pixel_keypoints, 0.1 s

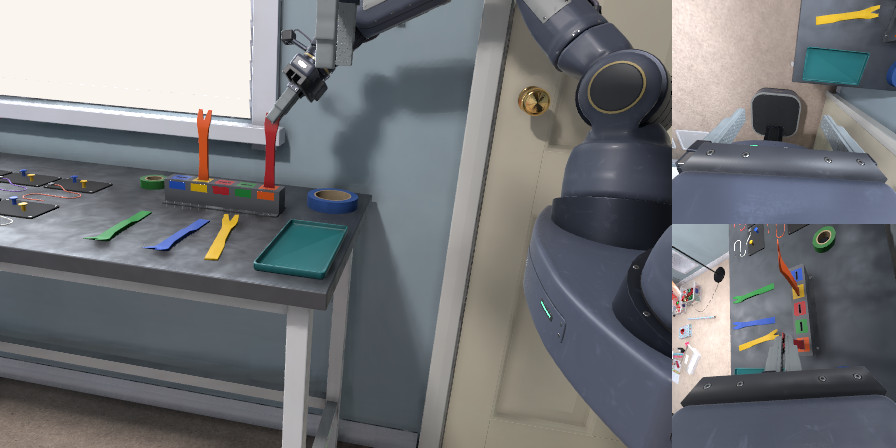R -123 -214 1037, -63 77 3, 14 7 99, 3. L 0 -199 616, -6 94 33, 18 -31 93, 110. Camera 344, 7 -94 -33

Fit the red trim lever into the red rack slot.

R477244490438312493440316487 L506110499508248499488250499
